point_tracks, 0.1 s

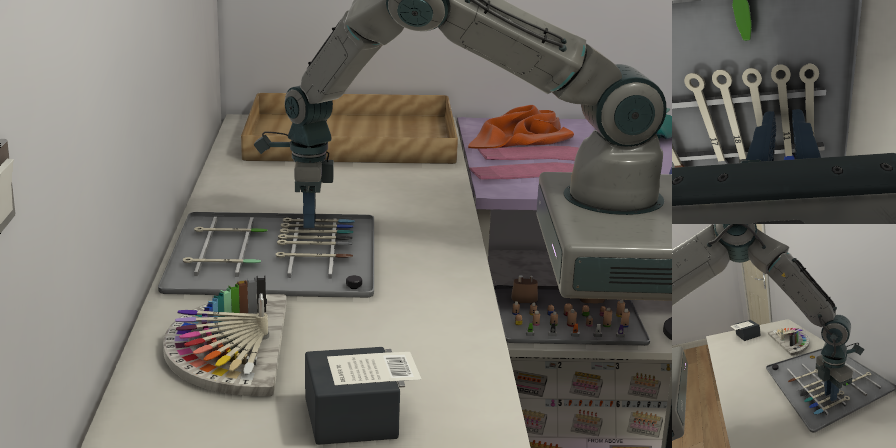R -50 -10 2101, 0 93 38, 4 -38 93, 17. Base. Camera 806, 0 -93 -37
0: (308.1, 157.2, 2.056)
1: (308.0, 221.6, 2.084)
2: (309.1, 214.2, 2.118)
base: (0.000, 0.000, 0.000)

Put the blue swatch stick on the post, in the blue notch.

0: (308.2, 159.2, 2.057)
1: (308.0, 223.5, 2.085)
2: (309.1, 216.1, 2.120)
